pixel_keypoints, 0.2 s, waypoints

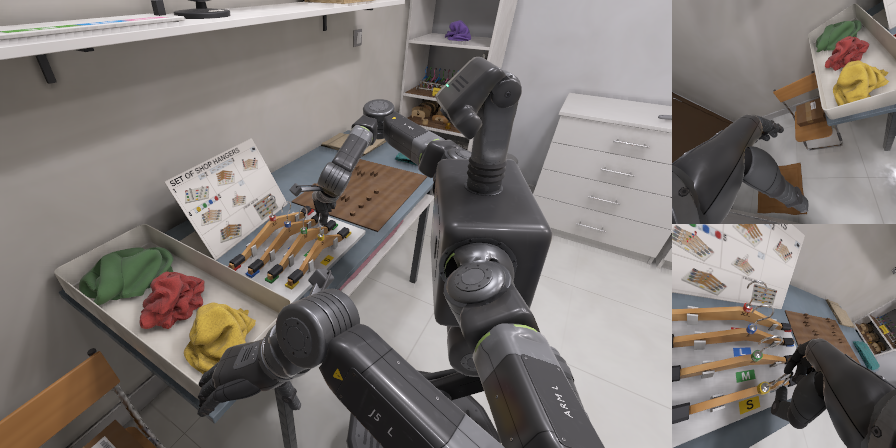R -46 -11 1137, 0 82 57, -28 -54 79, 10, tips 17 29 106, 18 65 107, 7 43 74, -10 40 66, -21 39 59. L -118 253 535, 0 82 57, 98 10 -15, 96, tips 15 12 123, 21 -106 124, 4 -106 125, -13 -107 122, -28 -104 102. Base. Camera 806, 0 -82 -57

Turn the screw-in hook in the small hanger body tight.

R483443499484496503484491496t502500500i500499500m500500500l500501499 L407678501 B500500500
